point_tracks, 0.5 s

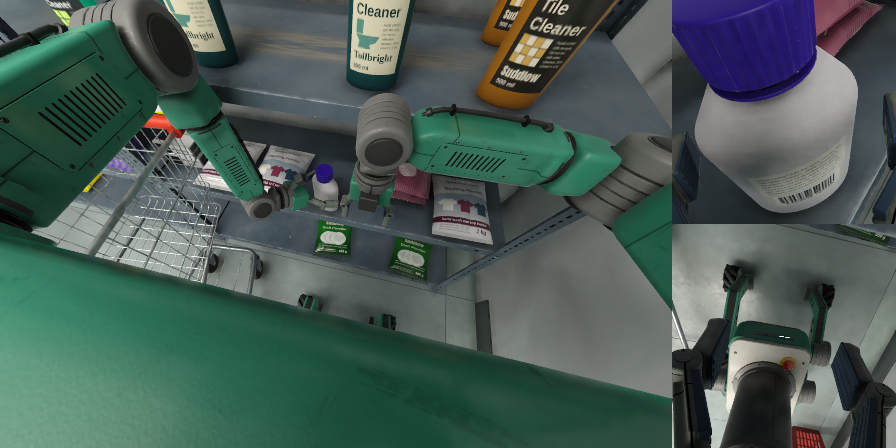R 64 -19 492, 0 47 88, 97 22 -12, 74. L -30 -112 700, 81 -26 53, 51 76 -41, 116. Base. Camera 641, 0 -47 -88
0: (372.2, 178.9, 0.386)
1: (343.4, 209.8, 0.497)
2: (385.5, 218.9, 0.486)
10: (290.5, 194.6, 0.636)
11: (336.7, 202.7, 0.672)
12: (315.1, 172.7, 0.727)
base: (0.000, 0.000, 0.000)

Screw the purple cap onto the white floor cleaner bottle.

10: (270.9, 201.0, 0.601)
11: (320.8, 208.7, 0.639)
12: (298.8, 176.9, 0.693)
